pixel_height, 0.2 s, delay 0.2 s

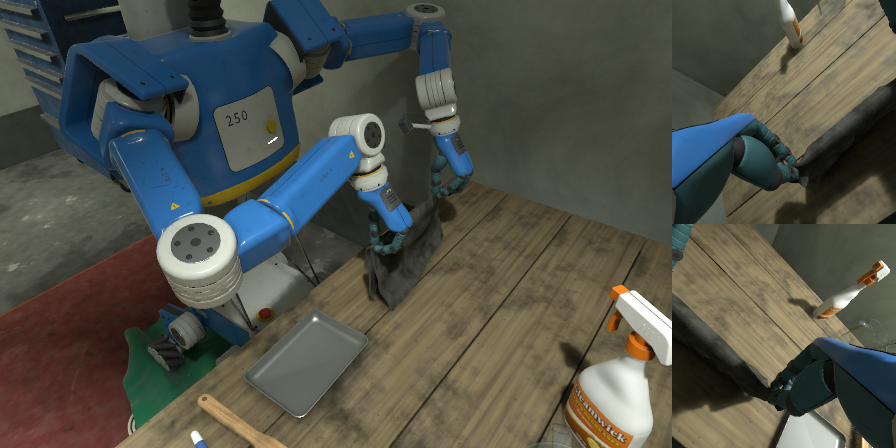R 53 532 671, -25 95 21, 73 32 -60, 0, tips 16 33 124, 22 49 125, 5 48 124. L 199 533 845, -25 95 20, -73 -32 61, 0, tips 14 -35 125, 21 -50 125, 4 -46 124. Base. Camera 685, -4 58 81, 100 6 0

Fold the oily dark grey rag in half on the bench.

R364231157511500513500t506542478i495473484m501488493 L424182155512500514500t506459478i497526486m501511493 B500500500
